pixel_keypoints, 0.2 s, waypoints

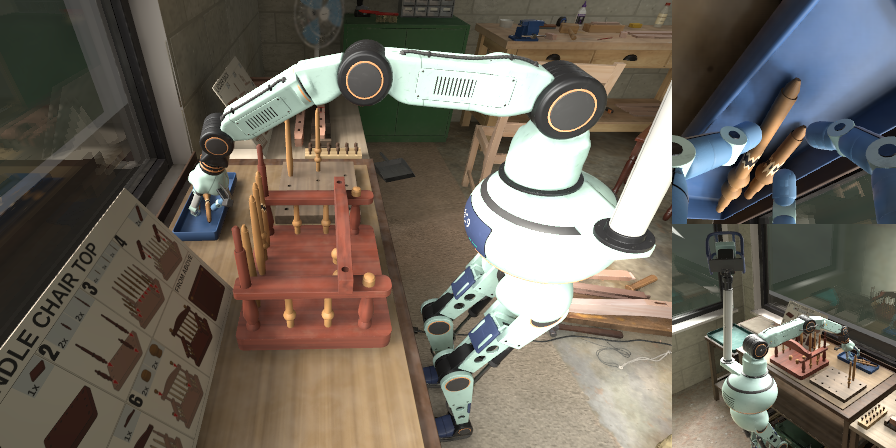R -356 -51 1019, -38 58 72, -91 -11 -40, 36, tips 0 -27 146, 22 13 147, -22 13 147. Base. Camera 633, 1 -79 -61

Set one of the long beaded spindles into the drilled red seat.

R373407480380456484354451480t500498500i502502500m498502500 B500500500
